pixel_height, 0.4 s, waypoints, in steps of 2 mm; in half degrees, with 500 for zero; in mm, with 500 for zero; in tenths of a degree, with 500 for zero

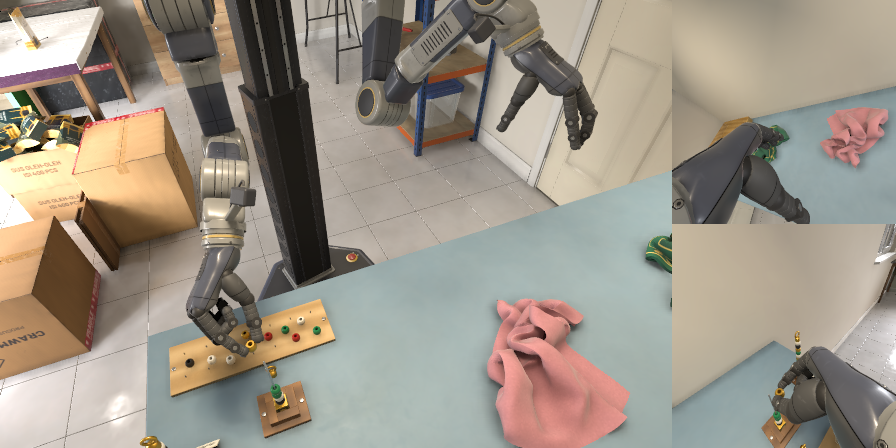R -162 490 285, 49 73 -47, -68 0 -73, 3, tips 15 34 124, 16 59 126, 7 44 68, -10 41 61, -21 40 55. L 308 363 572, 1 100 -9, -78 6 62, 96, tips 15 12 123, 21 -106 124, 4 -106 125, -13 -107 122, -28 -104 102. Base. Camera 1485, -5 69 72, 100 8 0

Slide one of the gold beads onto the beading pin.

R254348496500500500497t501506499i501494498m500500500r500500500l500500500 L538132561500500500500 B500500500
